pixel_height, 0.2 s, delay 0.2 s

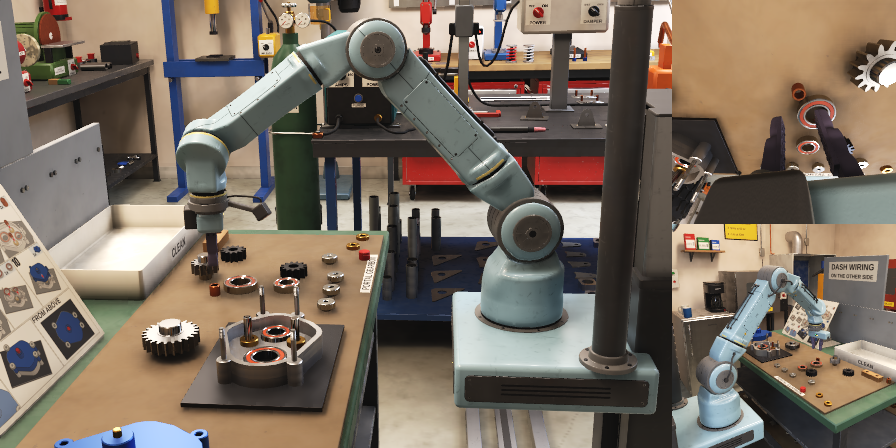R -230 476 1348, -1 100 0, -13 0 99, 31. Base. Camera 563, -1 30 95, 100 3 0

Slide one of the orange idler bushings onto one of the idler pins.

R212266067500496500500 B500500500
